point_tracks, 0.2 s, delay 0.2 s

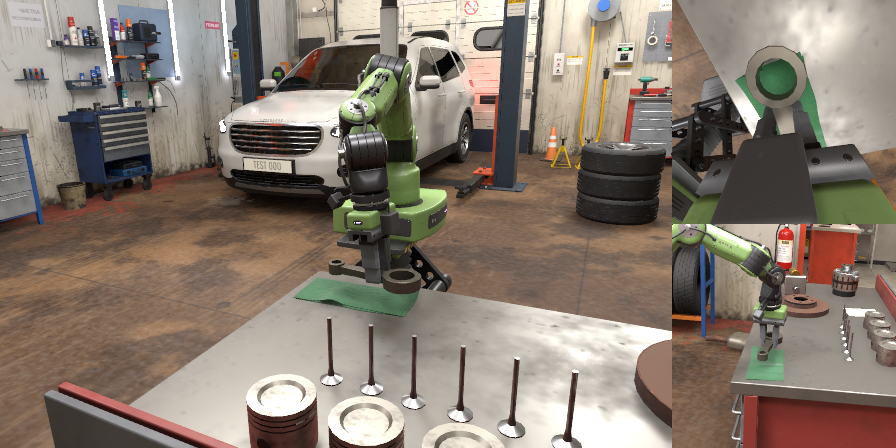R 77 90 934, 12 97 22, -56 25 -79, 27. Camera 410, -3 -96 -29
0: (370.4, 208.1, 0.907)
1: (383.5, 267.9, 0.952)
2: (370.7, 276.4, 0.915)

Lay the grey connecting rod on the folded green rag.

0: (353.9, 215.9, 0.927)
1: (363.3, 275.9, 0.965)
2: (359.4, 279.8, 0.948)
